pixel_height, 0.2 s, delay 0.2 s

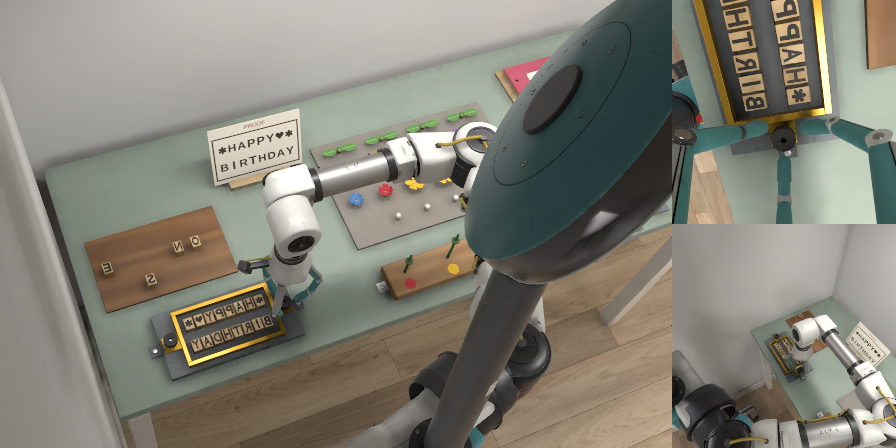R 74 1531 721, 0 100 0, 29 0 96, 39, tips 0 -26 200, 23 13 200, -22 13 199. Base. Camera 1572, 10 86 50, 99 -11 0

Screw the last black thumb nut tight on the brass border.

R283300039500373500501t500500500i500500500m500500500 B500500500
